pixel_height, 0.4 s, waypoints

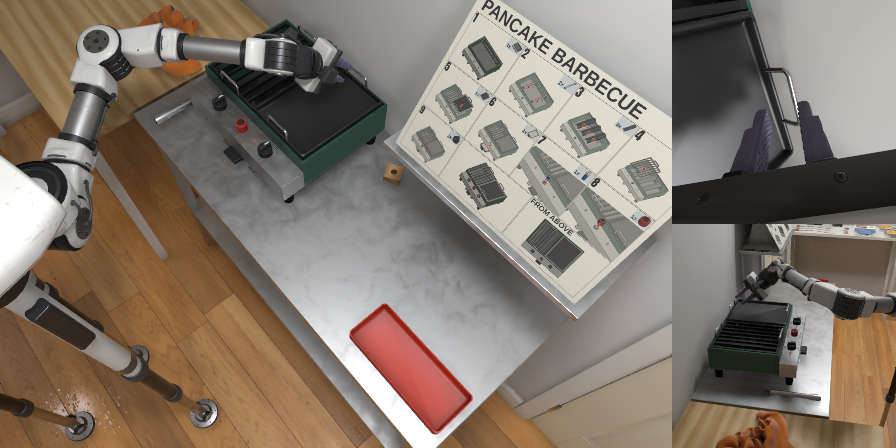R 16 923 910, 57 67 48, 52 -74 42, 26. Base. Camera 1133, 0 88 47, 100 0 0

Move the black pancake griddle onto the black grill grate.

R345071208502499497500 B500500500
